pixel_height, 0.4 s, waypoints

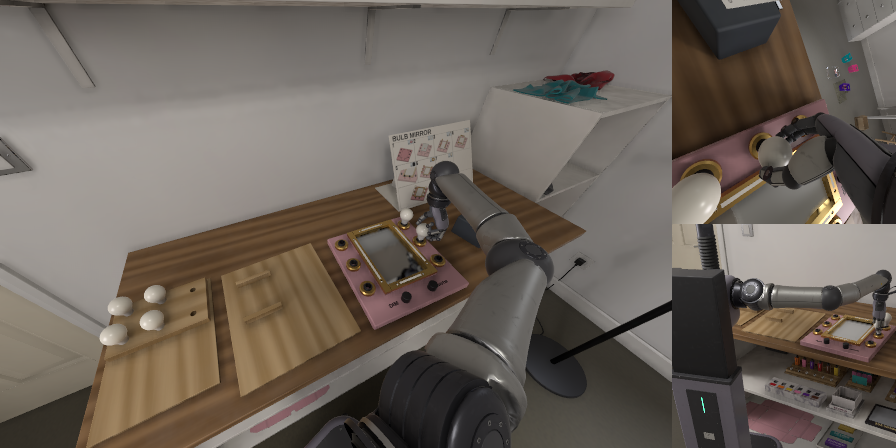R 288 510 521, -37 88 30, 59 47 -66, 40, tips 13 12 105, 21 65 106, 6 65 105, -9 36 47. Base. Head -40 43. Camera 600, 0 68 73, 100 0 0

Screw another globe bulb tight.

R423229089499536500509t501495500i500505500m500505500r500500500 B500499500
